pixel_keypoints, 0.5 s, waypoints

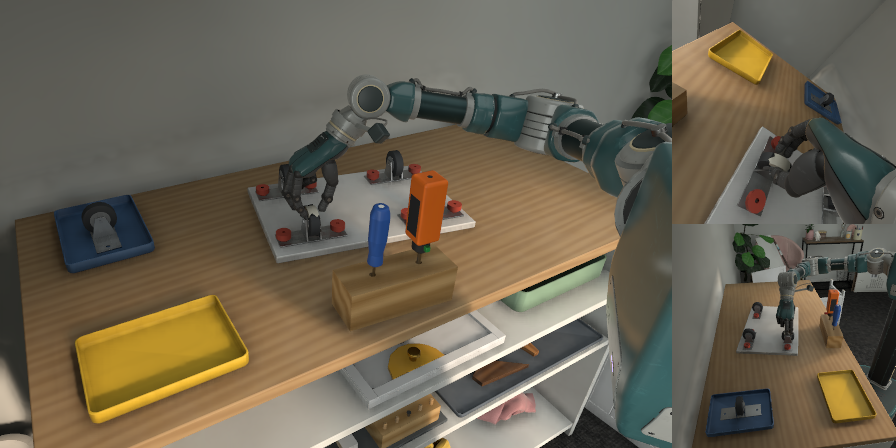R -43 -33 932, -2 84 54, -95 15 -27, 22, tips 16 30 123, 25 67 125, 7 67 125, -10 41 57, -22 40 51. Base. Camera 557, 3 -84 -54

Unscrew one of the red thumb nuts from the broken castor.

R492358500506455481475448508t499489501i499507500m500506500r500499508l501499506 B500500500
